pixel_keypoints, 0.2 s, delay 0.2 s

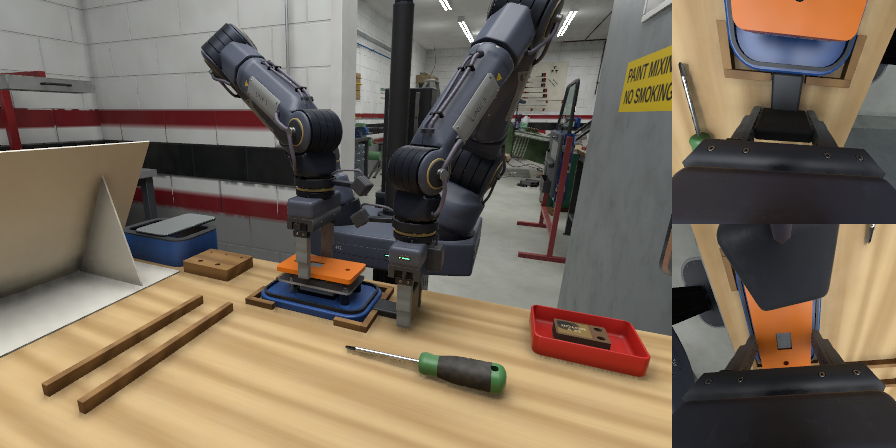R -35 67 665, 0 96 28, -41 25 -88, 75. L 119 137 613, -1 96 28, 41 -25 88, 64. Base. Camera 1198, 1 -96 -28

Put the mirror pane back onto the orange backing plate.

R479462504490550497468574510 L577521499577611493565642507 B500500500
